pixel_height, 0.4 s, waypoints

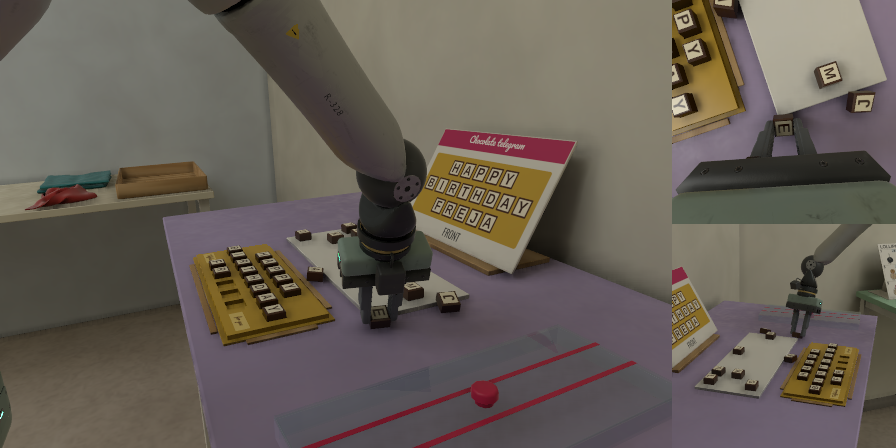R 47 298 600, -4 93 36, 99 -1 14, 27. Camera 322, -1 27 96, 100 4 0

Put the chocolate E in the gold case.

R376293049500500501496
